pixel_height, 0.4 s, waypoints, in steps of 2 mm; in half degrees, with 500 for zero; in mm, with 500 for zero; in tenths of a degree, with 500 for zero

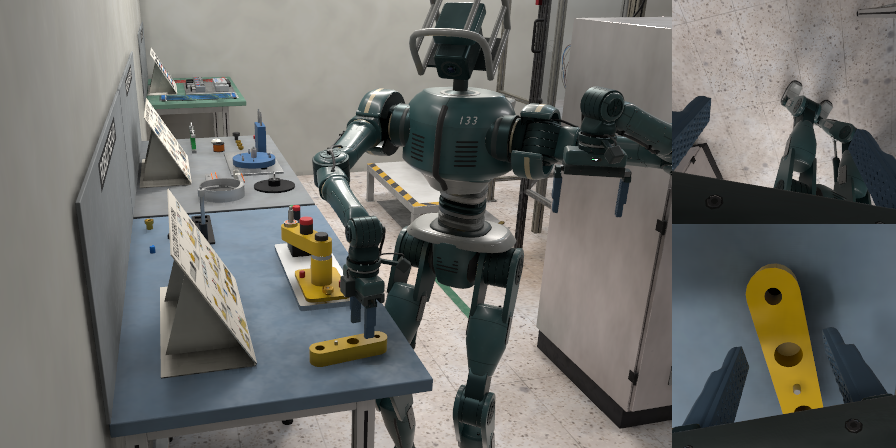R 57 690 1238, 0 100 0, 37 0 -93, 60. L 505 439 1265, 0 100 0, -98 0 20, 110. Base. Camera 1608, 0 35 94, 100 0 0

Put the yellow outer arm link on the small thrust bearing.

R361343435500499500500 L586207584
